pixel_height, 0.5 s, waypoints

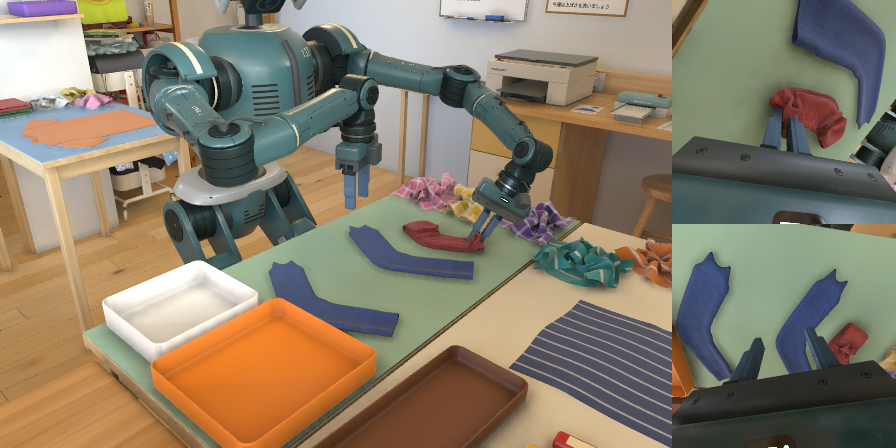R 38 434 1052, 0 100 1, 40 -1 92, 58. L 294 544 1083, -46 89 -1, -86 -44 25, 9. Base. Camera 565, 0 42 91, 100 1 0

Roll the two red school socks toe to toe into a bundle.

R356196131499500500503 L475236023499500499498 B500500500
